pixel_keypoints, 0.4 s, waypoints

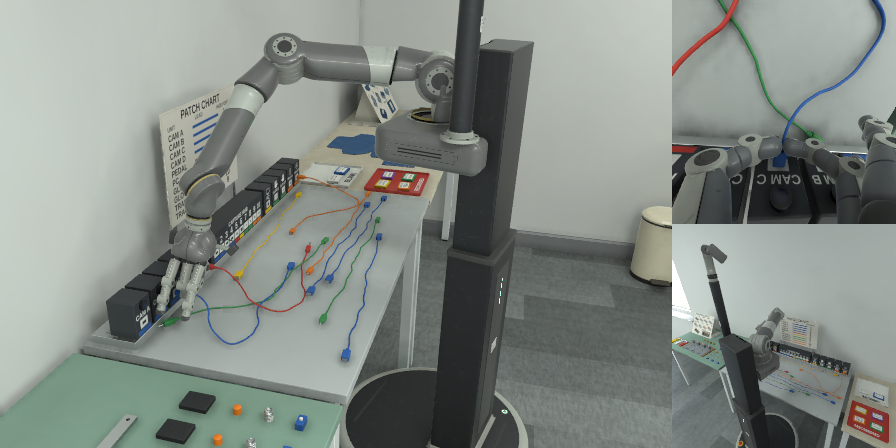R -355 170 1533, -17 93 32, -17 29 -94, 0, tips 0 -15 159, 30 103 172, 0 9 160, -30 104 172. Base. Camera 820, 1 -92 -40

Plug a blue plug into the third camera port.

R362527498359590504353599493t500493500i500521485m500510501r500521485 B500500500
